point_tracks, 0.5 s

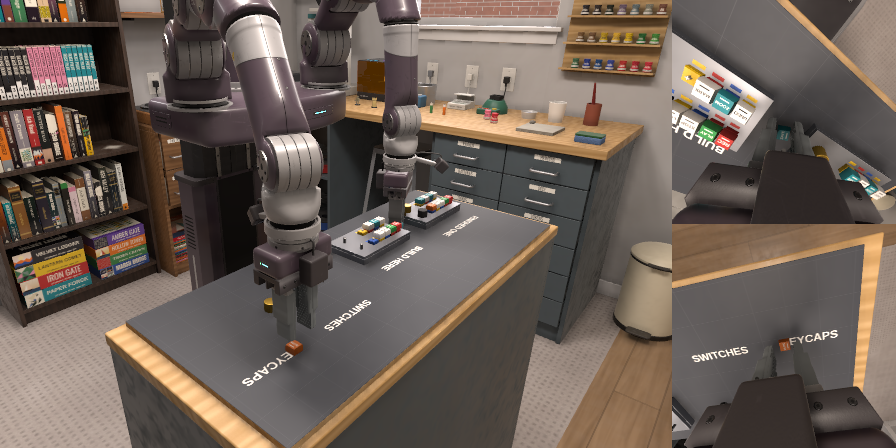R -54 134 648, 0 92 39, -66 29 -69, 27. L 133 -5 1062, 0 92 39, 27 -38 89, 23. Base. Camera 1283, 1 -92 -40
0: (292.3, 241.7, 0.601)
1: (307.6, 314.7, 0.664)
2: (282.7, 329.7, 0.632)
10: (398.0, 168.4, 1.015)
11: (396.7, 217.1, 1.081)
12: (393.6, 224.3, 1.043)
base: (0.000, 0.000, 0.000)

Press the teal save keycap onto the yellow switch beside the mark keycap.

0: (292.4, 241.8, 0.601)
1: (307.6, 314.8, 0.664)
2: (282.7, 329.8, 0.632)
10: (398.2, 168.7, 1.016)
11: (396.0, 219.2, 1.071)
12: (394.6, 222.5, 1.054)
